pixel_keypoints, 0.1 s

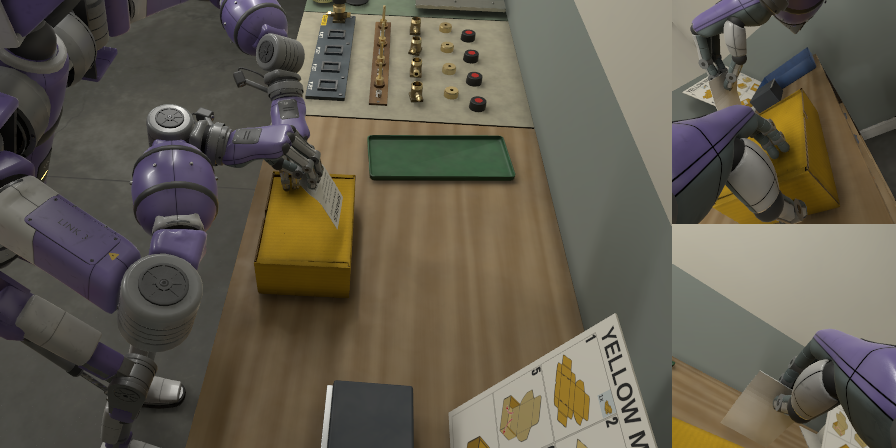R -38 -80 945, 68 54 50, 73 -39 -57, 0, tips 15 42 123, 20 52 124, 4 53 124, -12 51 121. L -89 -93 1118, 5 86 51, -18 -49 85, 60, tips 15 -10 124, 23 -85 125, 6 -85 125, -10 -40 66. Base. Camera 813, 1 -70 -71

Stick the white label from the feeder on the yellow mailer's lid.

R422365511472439510480430511t501512495i500492496m500495498r499500500 L447338503449414506454444503t500501500i500500500m500499502r500499500 B500500500
